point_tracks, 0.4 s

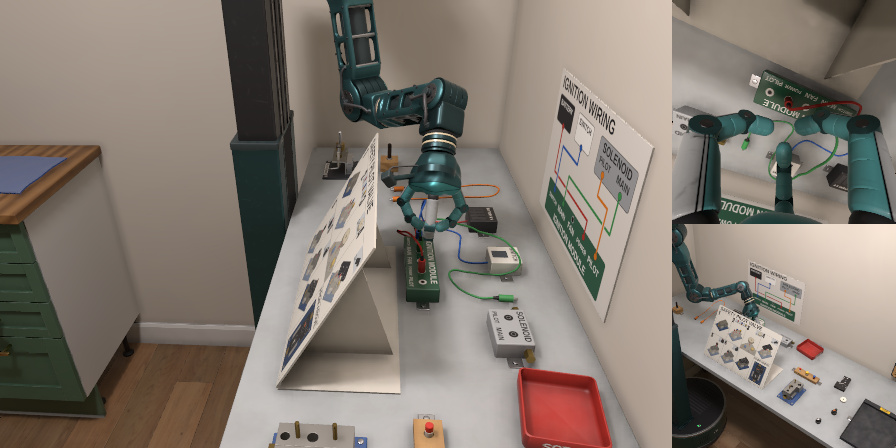R 173 17 1005, -2 88 47, 20 -45 87, 26, tips 0 -21 137, 19 11 137, -18 11 136. Base. Camera 1490, -3 -87 -50
0: (434.9, 172.2, 0.948)
1: (427.4, 238.0, 0.984)
2: (428.7, 226.4, 1.025)
3: (0.000, -0.021, 0.137)
4: (0.019, 0.011, 0.137)
5: (-0.018, 0.011, 0.136)
base: (0.000, 0.000, 0.000)

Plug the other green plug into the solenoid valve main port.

0: (468.7, 165.7, 0.931)
1: (475.0, 234.5, 0.953)
2: (476.6, 224.1, 0.993)
3: (0.000, -0.021, 0.136)
4: (0.019, 0.011, 0.136)
5: (-0.018, 0.010, 0.136)
